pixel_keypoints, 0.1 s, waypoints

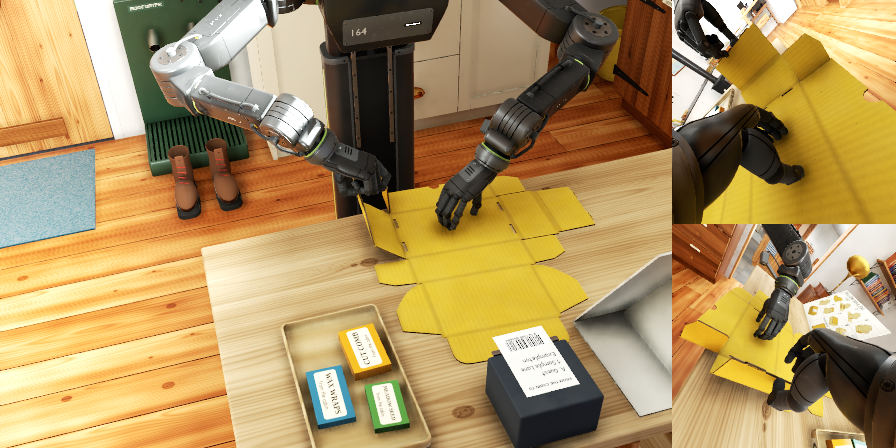R 52 -50 1333, 21 78 60, 97 -11 -20, 14, tips 14 22 90, 14 59 92, 5 37 63, -8 34 56, -18 33 50. L 233 -18 1423, 7 79 61, 92 -28 26, 48, tips 13 -11 104, 18 -71 105, 4 -71 105, -10 -73 102, -23 -74 92. Base. Camera 896, -7 -78 -62

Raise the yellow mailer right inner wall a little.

R504382503510469503526465504t501500501i500500500m500500500r500501500l501500500 L625410504640481504605497503t500503499i500501500m500500500r500499500 B500500500
